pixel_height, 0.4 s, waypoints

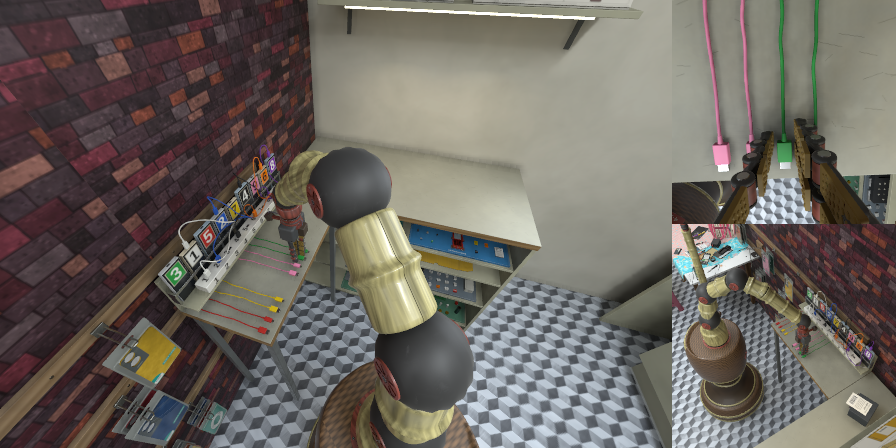R -138 742 573, -1 100 1, 31 -1 95, 22. Base. Camera 763, 0 72 70, 100 0 0

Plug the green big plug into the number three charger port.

R296253019500500500478 B500500500
